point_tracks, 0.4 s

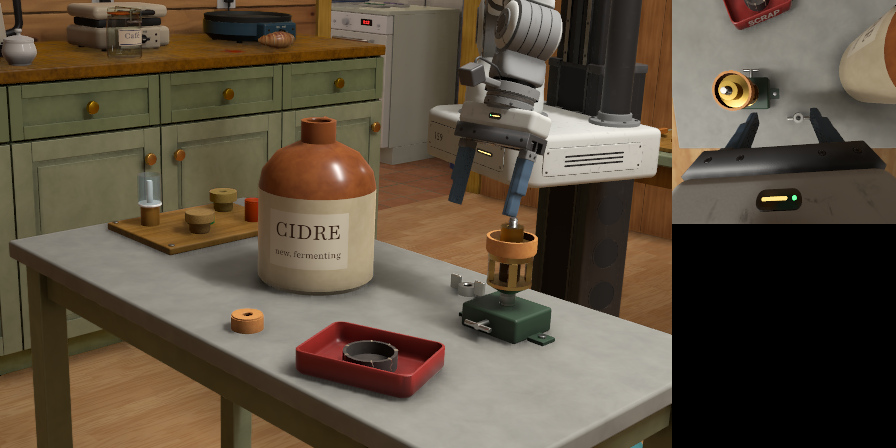R 190 -30 1285, -25 97 3, -73 -21 65, 74. Camera 455, 3 -96 -27
0: (506.5, 108.9, 1.281)
1: (513.4, 206.8, 1.255)
2: (453.2, 192.6, 1.316)

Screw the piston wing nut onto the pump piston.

0: (476.2, 155.4, 1.312)
1: (495.8, 251.7, 1.309)
2: (440.4, 235.7, 1.373)
